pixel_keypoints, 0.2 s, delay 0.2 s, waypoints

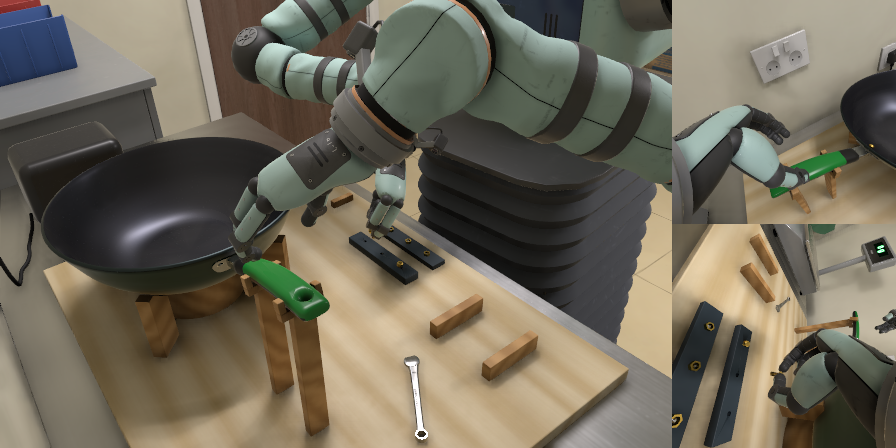R 48 12 823, -37 82 44, 3 48 -88, 0, tips 15 30 90, 16 47 92, 6 37 56. L -48 4 512, -20 55 81, 81 -37 45, 46, tips 12 -10 105, 18 -69 105, 3 -69 105. Base. Camera 1397, -7 -83 -56

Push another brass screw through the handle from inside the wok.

R534341441511472433508480424t500502498i501497498m500500500 L464367498477484501407530497t500501500i500500500m500500500 B500500500
